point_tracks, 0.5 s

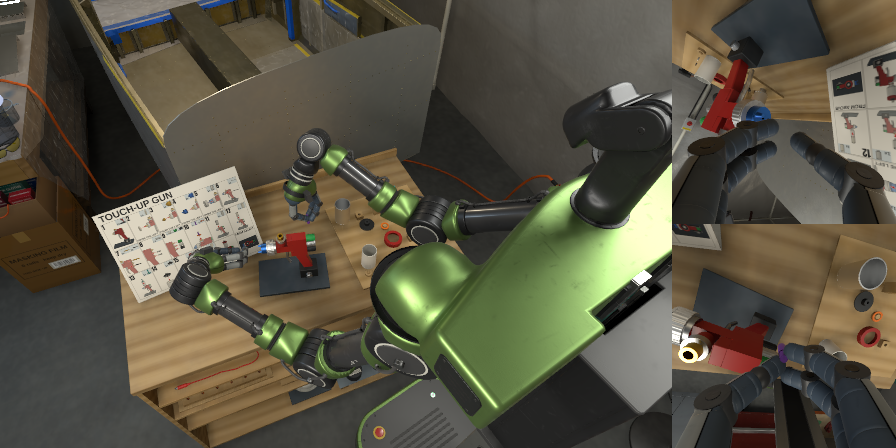R -79 -22 1202, 13 59 79, 78 -56 29, 0, tips 0 -7 145, 12 8 147, -12 3 145. L -272 80 1196, 54 -18 82, -84 -23 50, 11, tips 0 15 146, 12 -13 146, -12 -13 147. Base. Camera 2066, -1 -61 -79
0: (298.5, 187.0, 1.107)
1: (304.2, 217.0, 1.199)
2: (309.8, 213.1, 1.205)
3: (0.000, -0.007, 0.145)
4: (0.012, 0.008, 0.147)
5: (-0.012, 0.003, 0.145)
10: (204.3, 262.4, 1.097)
11: (234.3, 249.9, 1.203)
12: (242.2, 252.7, 1.188)
13: (0.000, 0.015, 0.146)
14: (0.012, -0.013, 0.146)
15: (-0.012, -0.013, 0.147)
base: (0.000, 0.000, 0.000)

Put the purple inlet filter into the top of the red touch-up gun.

0: (272.5, 193.0, 1.050)
1: (275.1, 224.5, 1.141)
2: (281.4, 220.8, 1.149)
3: (0.000, -0.002, 0.143)
4: (0.012, -0.001, 0.143)
5: (-0.012, 0.002, 0.144)
10: (204.3, 262.4, 1.097)
11: (234.2, 249.8, 1.203)
12: (242.2, 252.8, 1.188)
14: (0.012, -0.014, 0.146)
